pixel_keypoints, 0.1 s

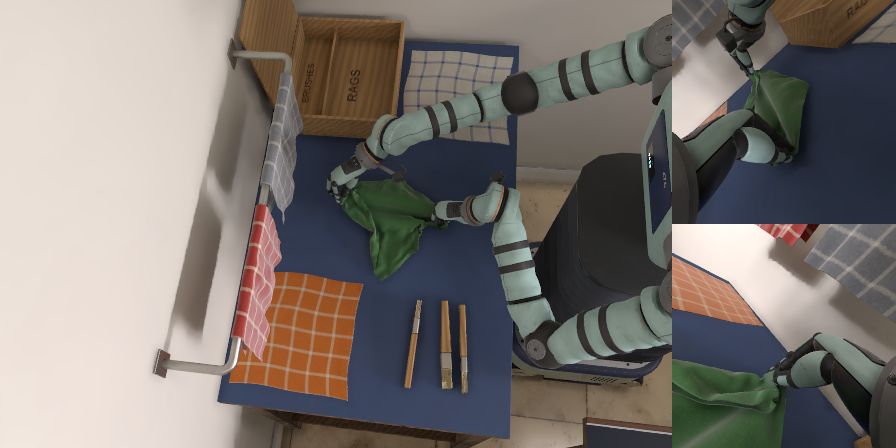R 3 -63 1447, -19 58 79, -92 17 -35, 0, tips 16 32 106, 22 40 105, 4 34 103. L 255 -16 1440, 11 25 96, 99 8 -13, 0, tips 7 -37 105, 15 -43 106, 1 -46 108. Base. Camera 1364, -9 -38 -92

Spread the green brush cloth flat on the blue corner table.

R511407500505457501496459499t498524491i494490495m500499500 L612467500618490499600488501t506516500i502487500m501486498 B500500500
